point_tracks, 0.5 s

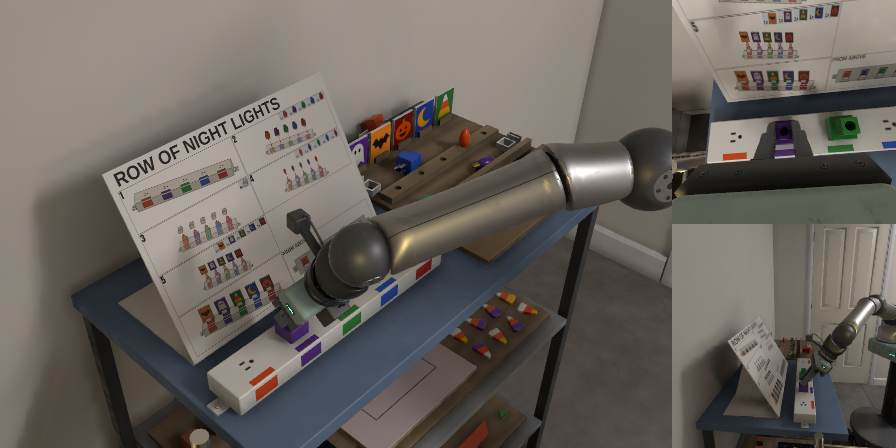R -63 126 1101, -42 40 81, 69 -44 57, 21. Base. Camera 1703, 0 -80 -61
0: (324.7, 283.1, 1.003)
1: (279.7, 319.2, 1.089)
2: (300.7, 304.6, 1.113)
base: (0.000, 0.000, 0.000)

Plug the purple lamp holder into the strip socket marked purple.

0: (324.8, 283.1, 1.003)
1: (274.5, 322.8, 1.084)
2: (305.6, 301.3, 1.119)
